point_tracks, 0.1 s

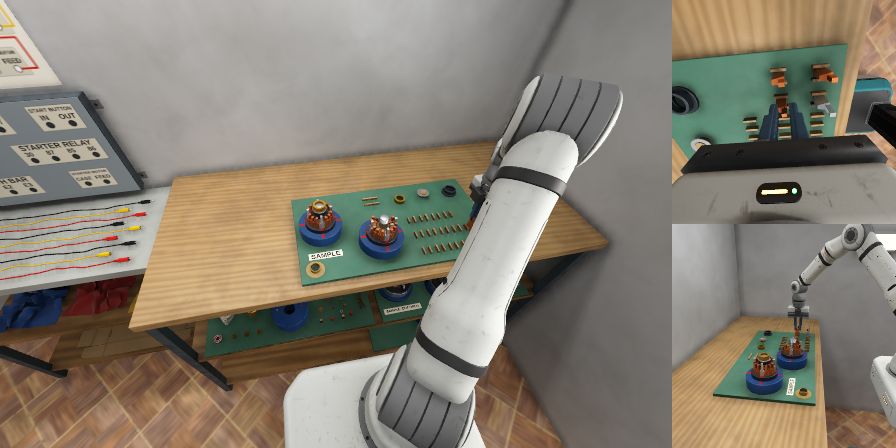R 426 -22 842, 0 67 74, 19 73 -66, 14. Base. Camera 680, 0 -67 -74
0: (491.9, 185.3, 0.753)
1: (472.6, 211.8, 0.854)
2: (478.5, 219.9, 0.831)
base: (0.000, 0.000, 0.000)

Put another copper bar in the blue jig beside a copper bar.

0: (491.9, 185.3, 0.754)
1: (473.7, 213.4, 0.849)
2: (477.2, 218.2, 0.836)
